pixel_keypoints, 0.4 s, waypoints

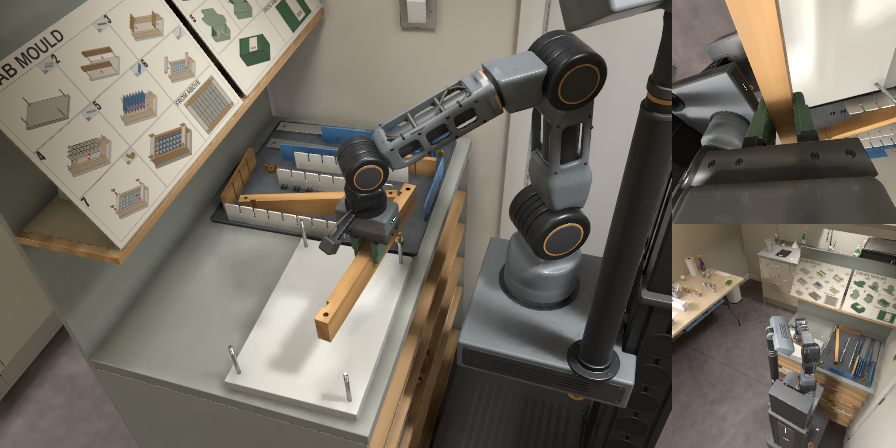R 61 45 1123, 10 73 67, -88 -25 41, 24. Base. Camera 968, -10 -74 -67

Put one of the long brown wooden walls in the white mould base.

R532506489542582495531579485
